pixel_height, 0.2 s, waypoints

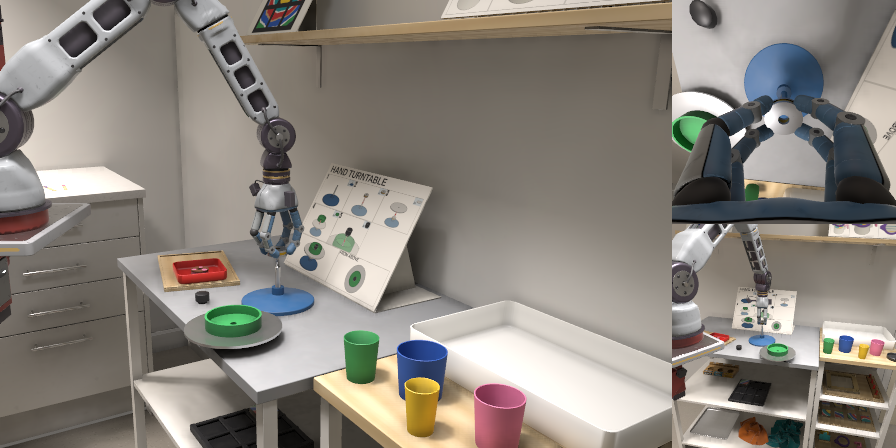R -126 395 1390, 0 100 0, 71 0 70, 22, tips 19 -19 145, 18 19 145, -18 19 145, -18 -19 145. Base. Camera 523, 0 24 97, 100 -1 0

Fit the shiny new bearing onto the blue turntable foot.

R276250125500500500486t500510496i501485494m501485494r501517494 B500500500
